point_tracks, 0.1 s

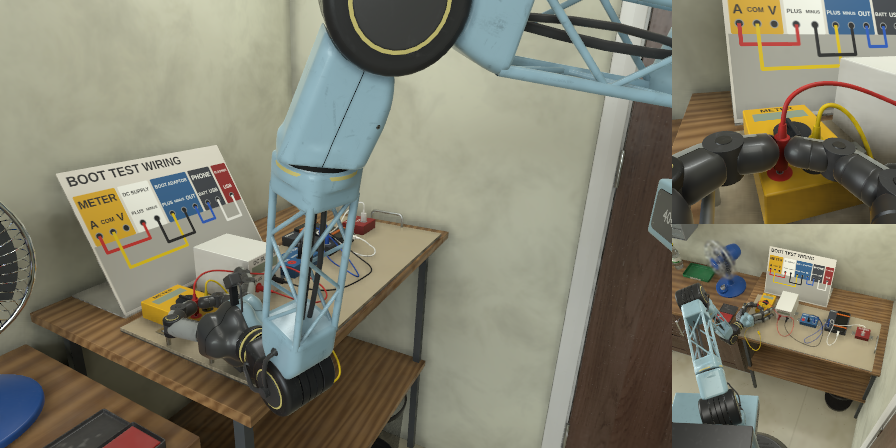R -245 139 804, -68 -22 70, 73 -18 66, 3, tips 0 -16 157, 30 94 176, 0 10 160, -30 94 176. Base. Camera 452, 0 -95 -32
0: (231.1, 328.3, 0.720)
1: (188.8, 304.4, 0.796)
2: (201.0, 300.5, 0.811)
3: (0.000, -0.016, 0.157)
4: (0.030, 0.094, 0.176)
5: (0.000, 0.010, 0.160)
6: (-0.030, 0.094, 0.176)
base: (0.000, 0.000, 0.000)

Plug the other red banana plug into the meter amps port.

0: (231.3, 329.7, 0.722)
1: (189.8, 305.5, 0.799)
2: (200.5, 302.1, 0.812)
3: (0.000, -0.002, 0.149)
5: (0.000, -0.012, 0.145)
